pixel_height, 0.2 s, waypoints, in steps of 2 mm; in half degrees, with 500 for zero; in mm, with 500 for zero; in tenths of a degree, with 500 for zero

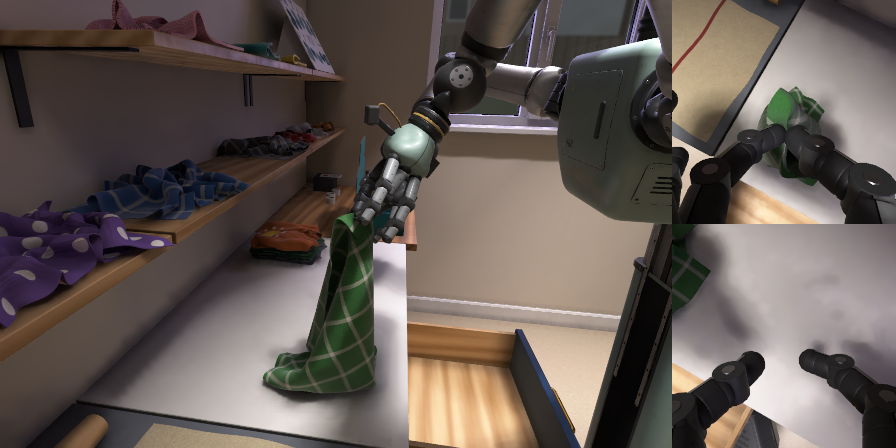R 96 328 902, -48 85 -21, -39 0 92, 23, tips 0 -23 144, 23 101 130, 0 18 145, -23 102 129. L 44 174 589, -60 79 -15, -25 -1 97, 0, tips 0 10 145, 23 -78 145, 0 -6 148, -23 -77 145. Base. Camera 1268, 1 32 95, 100 -2 0

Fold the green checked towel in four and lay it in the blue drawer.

R368240465502508494492t500506499i500499501m500493499r500498502 L361210546500501500500t500482490i500500500m500529483r500500500 B500500500
